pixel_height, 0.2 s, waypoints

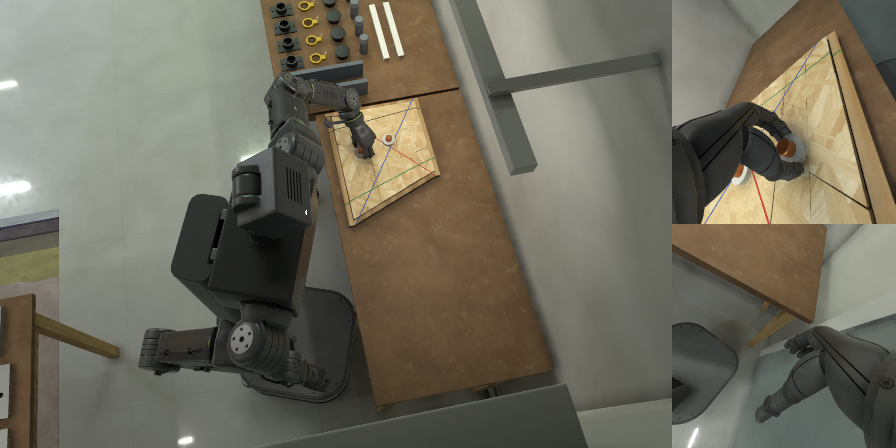R -120 1552 183, -32 95 5, 93 32 -15, 81, tips 13 -10 103, 18 89 104, 3 90 105, -11 90 102, -24 88 86. L 43 1605 912, 0 100 0, -65 0 76, 38, tips 13 -12 105, 20 -62 106, 5 -63 105, -9 -36 47, -18 -35 42. Base. Camera 1645, -2 93 38, 100 3 0

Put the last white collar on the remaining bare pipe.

R307372093i500500500m500500500r500500500 L361150040500500499514t500506500i500492500m500491500r501503505l500502505 B500500500
